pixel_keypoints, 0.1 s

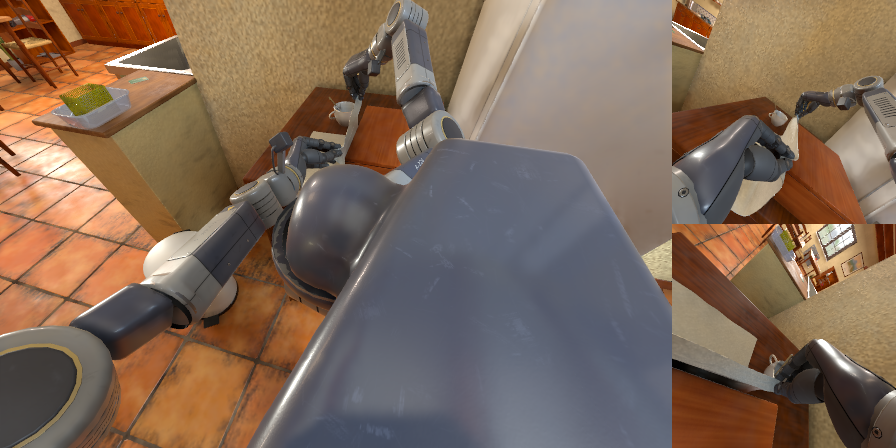R 66 -383 744, 12 36 93, -88 -39 26, 0, tips 14 39 126, 19 54 126, 2 49 126, -12 47 122, -28 48 109. L -1 -164 560, 85 -19 49, 45 75 -49, 0, tips 13 -42 124, 22 -50 126, 4 -52 126, -13 -47 122, -27 -49 110. Camera 476, 0 -64 -76

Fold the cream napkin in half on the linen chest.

R509258525517314520511313521t504534484i501482492m503490494r500501500l500500500 L442407525493401528489394528t505471485i497517492m500510494r500499500
